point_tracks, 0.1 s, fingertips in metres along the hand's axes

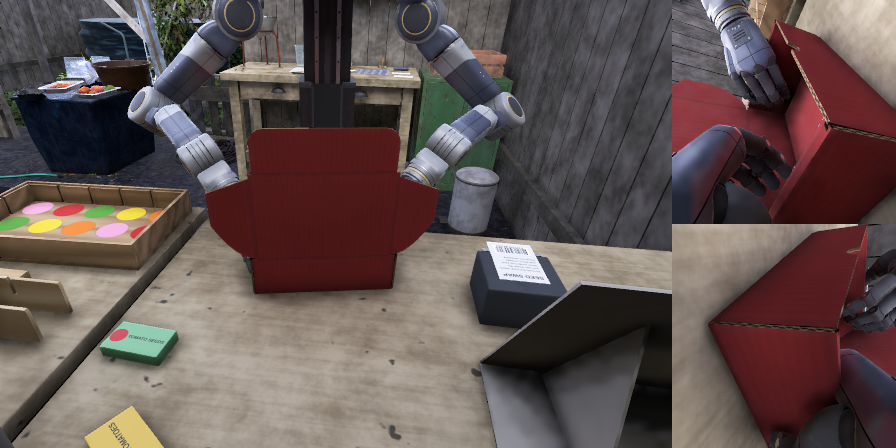R -145 79 710, 0 97 -23, 99 3 13, 4, tips 11 38 122, 18 57 124, 4 57 124, -12 57 121, -27 57 109. L 76 45 718, -11 99 -7, 98 12 16, 47, tips 15 -15 124, 21 -79 126, 4 -76 125, -12 -76 122, -27 -78 110. Base. Camera 445, 2 -87 -49
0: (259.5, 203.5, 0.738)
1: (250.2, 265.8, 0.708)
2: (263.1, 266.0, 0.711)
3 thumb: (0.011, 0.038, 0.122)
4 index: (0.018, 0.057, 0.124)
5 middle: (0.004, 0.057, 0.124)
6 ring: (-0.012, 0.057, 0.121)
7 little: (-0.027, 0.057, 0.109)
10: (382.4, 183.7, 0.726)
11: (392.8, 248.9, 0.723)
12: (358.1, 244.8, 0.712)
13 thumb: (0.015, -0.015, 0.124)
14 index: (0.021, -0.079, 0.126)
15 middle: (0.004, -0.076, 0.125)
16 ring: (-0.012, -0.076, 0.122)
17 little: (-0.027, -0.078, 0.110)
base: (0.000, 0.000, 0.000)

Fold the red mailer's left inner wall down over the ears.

0: (258.8, 206.2, 0.741)
1: (250.8, 268.2, 0.709)
2: (262.0, 268.2, 0.712)
3 thumb: (0.016, 0.069, 0.106)
4 index: (0.019, 0.039, 0.116)
5 middle: (0.004, 0.049, 0.121)
6 ring: (-0.012, 0.055, 0.120)
10: (379.2, 191.0, 0.739)
11: (389.2, 254.1, 0.721)
12: (363.8, 252.1, 0.714)
13 thumb: (0.016, -0.022, 0.123)
14 index: (0.021, -0.075, 0.125)
15 middle: (0.004, -0.074, 0.125)
16 ring: (-0.012, -0.072, 0.122)
17 little: (-0.027, -0.075, 0.110)
